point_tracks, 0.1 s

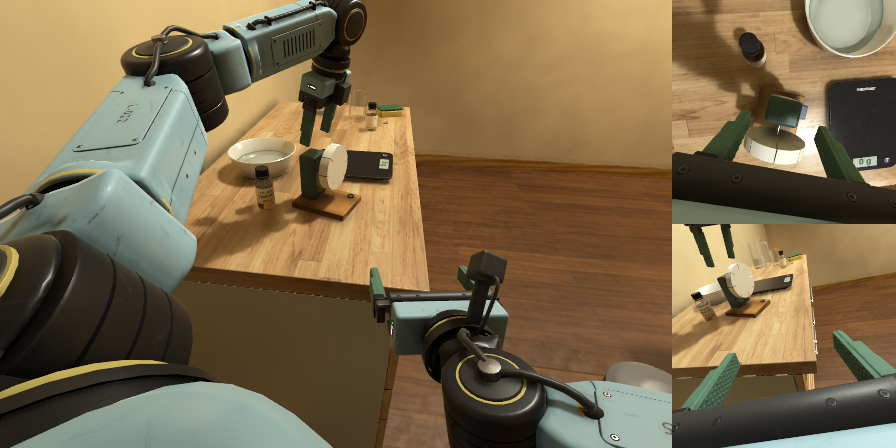R 112 71 442, -2 -33 94, 100 -2 1, 110. L -41 -189 678, -22 72 65, 44 -52 73, 76. Camera 399, 0 -82 -57
0: (449.9, 334.7, 0.329)
1: (370.5, 277.2, 0.441)
2: (466.8, 275.2, 0.443)
10: (327.2, 71.7, 0.600)
11: (325.9, 124.3, 0.713)
12: (303.4, 139.3, 0.643)

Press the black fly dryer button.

0: (450.4, 334.6, 0.329)
1: (370.7, 277.2, 0.441)
2: (467.2, 275.3, 0.443)
10: (343.1, 44.4, 0.573)
11: (336.0, 103.4, 0.686)
12: (316.4, 116.5, 0.614)
